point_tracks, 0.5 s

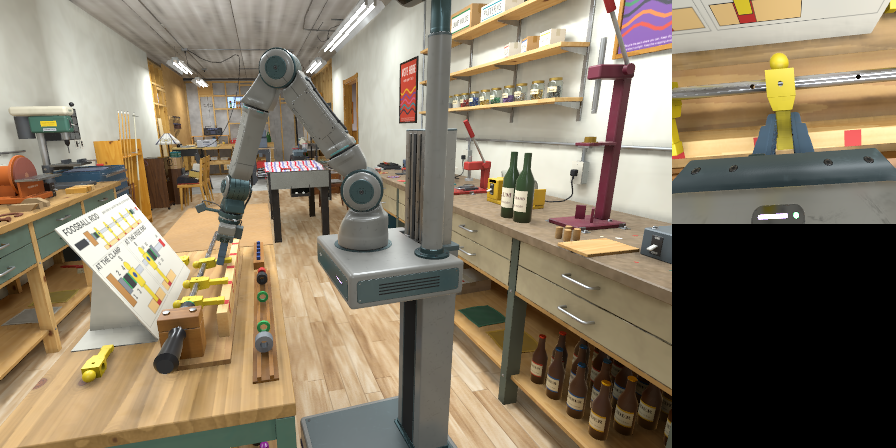R -348 108 1146, -25 95 19, -19 -24 95, 17. Base. Camera 457, -3 -97 -25
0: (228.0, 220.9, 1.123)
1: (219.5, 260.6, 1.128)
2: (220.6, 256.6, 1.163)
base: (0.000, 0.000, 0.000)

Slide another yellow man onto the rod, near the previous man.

0: (229.8, 224.8, 1.095)
1: (219.0, 264.0, 1.106)
2: (219.6, 261.8, 1.125)
